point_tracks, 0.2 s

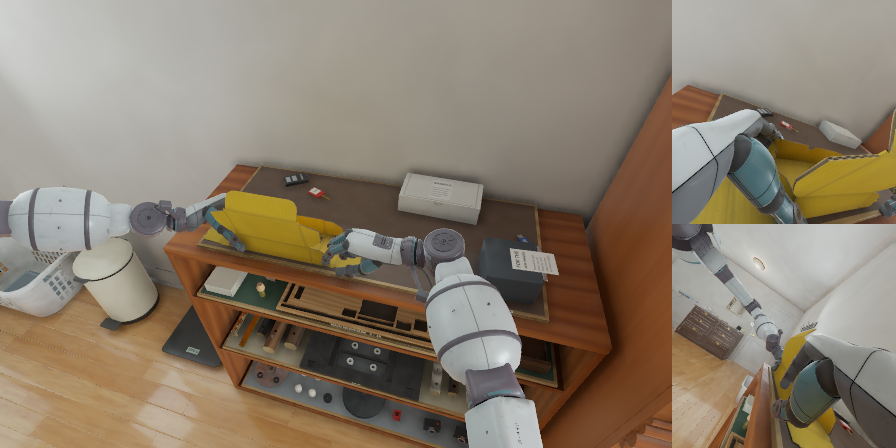R -3 95 884, -62 41 67, -72 -63 -29, 10, tips 22 36 153, 23 78 155, 9 55 93. L -222 6 1006, 87 48 12, -30 70 -64, 111, tips 21 14 152, 30 -120 156, 6 -115 156. Base. Camera 715, -5 -74 -68
0: (368.7, 244.8, 0.803)
1: (338.4, 267.6, 0.888)
2: (329.1, 260.0, 0.879)
3: (0.022, 0.036, 0.153)
4: (0.023, 0.078, 0.155)
5: (0.009, 0.055, 0.093)
10: (210.6, 203.3, 0.992)
11: (240.2, 243.4, 0.964)
12: (262.0, 208.4, 1.048)
13: (0.021, 0.014, 0.152)
14: (0.030, -0.120, 0.156)
15: (0.006, -0.115, 0.156)
base: (0.000, 0.000, 0.000)

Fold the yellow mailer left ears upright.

0: (360.7, 239.2, 0.826)
1: (330.8, 261.0, 0.910)
2: (323.5, 254.9, 0.903)
3: (0.022, 0.040, 0.153)
4: (0.024, 0.073, 0.155)
5: (0.008, 0.055, 0.093)
10: (210.7, 203.6, 0.994)
11: (241.4, 241.5, 0.971)
12: (260.8, 210.9, 1.046)
13: (0.020, -0.004, 0.156)
14: (0.030, -0.112, 0.157)
15: (0.006, -0.101, 0.154)
